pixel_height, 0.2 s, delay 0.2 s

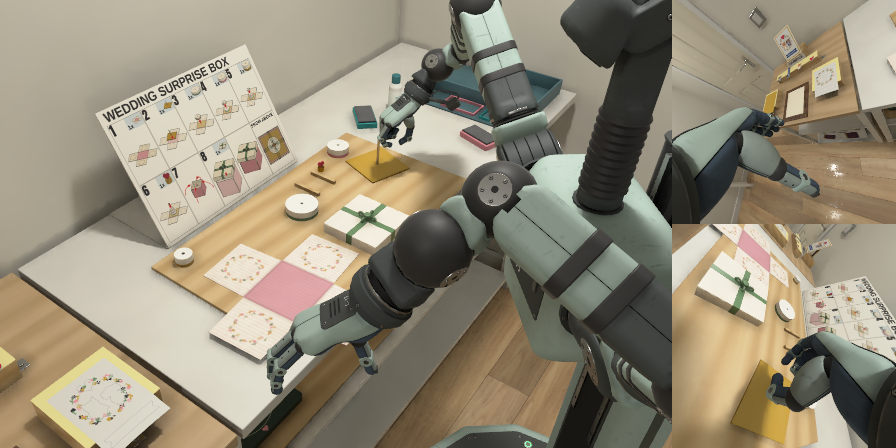R 143 780 1276, 0 100 0, -92 0 -39, 8, tips 14 25 90, 15 54 92, 5 36 63, -9 33 55. L -6 555 452, 0 100 0, 100 0 6, 81, tips 13 10 103, 18 -89 104, 3 -89 105, -11 -90 102. Base. Camera 880, 1 62 78, 100 -1 0

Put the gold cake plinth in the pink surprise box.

R390142100t500500500i500500499m500500500r500500500 L324368325500500500500 B500500500
